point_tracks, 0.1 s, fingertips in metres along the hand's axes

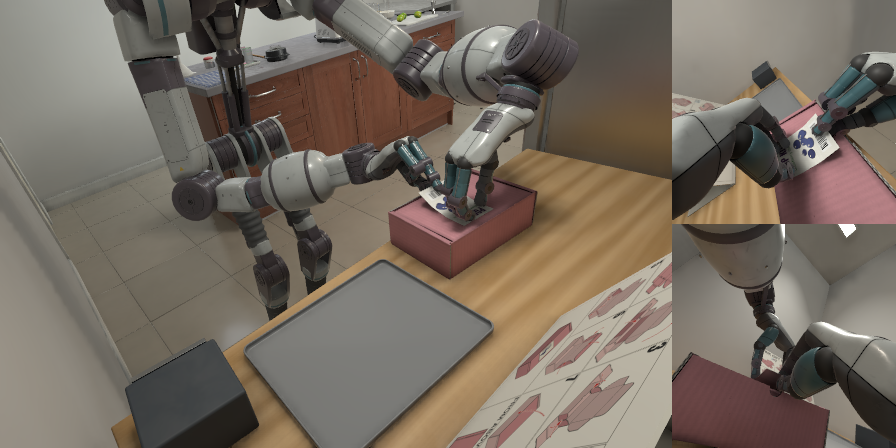R 185 -70 783, 50 69 -53, -5 -58 -81, 0, tips 21 52 153, 25 67 155, 9 55 79. L 239 -38 721, 13 83 54, 80 -41 44, 27, tips 21 -34 153, 30 -82 154, 6 -82 155. Base. Camera 1363, -14 -83 -54
0: (395.8, 149.1, 0.847)
1: (431.1, 189.7, 0.791)
2: (432.5, 182.8, 0.775)
3 thumb: (0.021, 0.052, 0.153)
4 index: (0.025, 0.067, 0.155)
5 middle: (0.009, 0.055, 0.079)
10: (474.1, 136.7, 0.656)
11: (479.2, 196.2, 0.731)
12: (461.5, 206.5, 0.710)
13 thumb: (0.021, -0.034, 0.153)
14 index: (0.030, -0.082, 0.154)
15 middle: (0.006, -0.082, 0.155)
base: (0.000, 0.000, 0.000)

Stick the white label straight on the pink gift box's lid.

0: (395.8, 149.9, 0.847)
1: (431.2, 190.4, 0.791)
2: (432.6, 183.6, 0.775)
3 thumb: (0.023, 0.059, 0.150)
4 index: (0.026, 0.057, 0.152)
10: (474.2, 140.2, 0.660)
11: (479.1, 199.1, 0.735)
12: (461.2, 209.4, 0.714)
